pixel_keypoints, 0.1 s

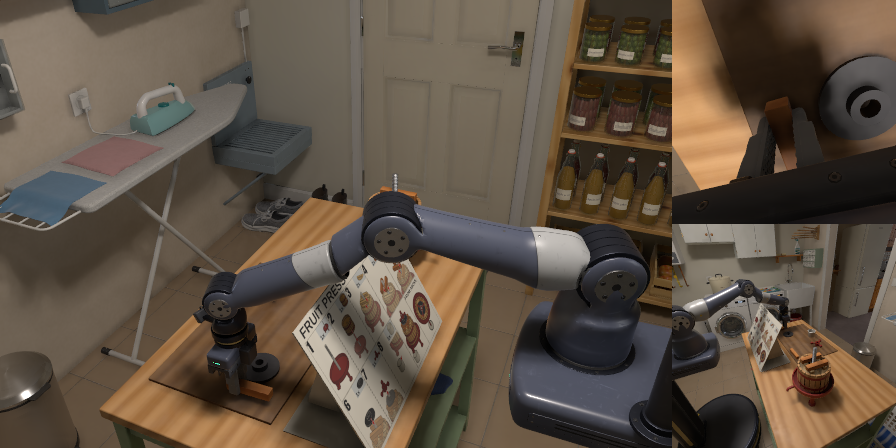R -198 322 1215, 2 86 52, 36 -49 79, 19. Base. Camera 942, -3 -85 -52

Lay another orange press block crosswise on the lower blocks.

R399646499404720505408709494 B500500500
